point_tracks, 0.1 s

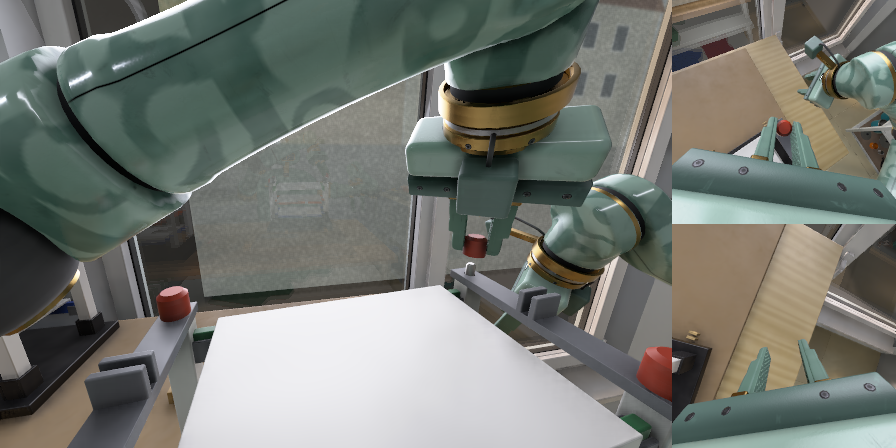R 276 153 400, -8 77 63, 70 -41 59, 40. L 142 14 250, 29 67 69, 86 13 -49, 20. Base. Head -10 15. Camera 380, 0 -97 -26
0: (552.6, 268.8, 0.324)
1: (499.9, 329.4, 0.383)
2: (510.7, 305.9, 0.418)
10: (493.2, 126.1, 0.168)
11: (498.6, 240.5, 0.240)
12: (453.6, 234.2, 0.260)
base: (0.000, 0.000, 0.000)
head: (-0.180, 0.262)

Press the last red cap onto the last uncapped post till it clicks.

10: (491.7, 132.7, 0.169)
11: (485.8, 242.5, 0.247)
12: (463.4, 239.2, 0.257)
head: (-0.183, 0.262)
